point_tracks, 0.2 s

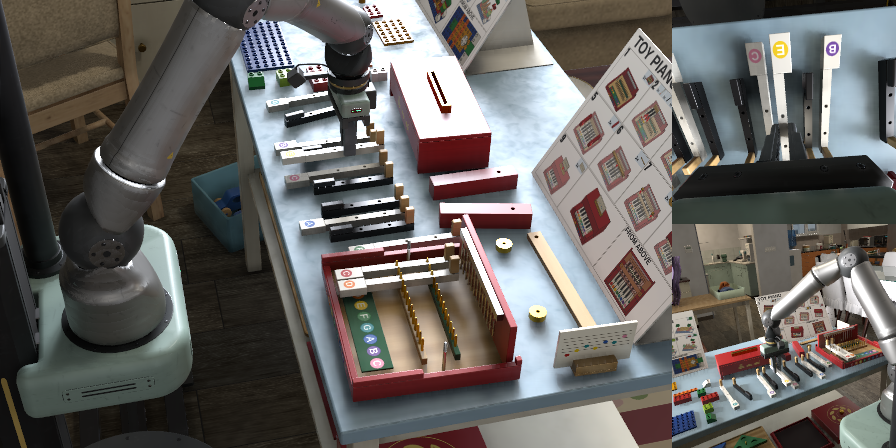R 21 -135 1783, 1 77 63, -23 -62 75, 11. Base. Camera 1059, -1 -78 -63
0: (347.4, 84.6, 1.707)
1: (349.3, 149.6, 1.772)
2: (345.1, 139.6, 1.795)
base: (0.000, 0.000, 0.000)

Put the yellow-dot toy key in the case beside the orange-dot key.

0: (351.2, 71.3, 1.667)
1: (352.2, 136.5, 1.735)
2: (349.4, 130.0, 1.750)
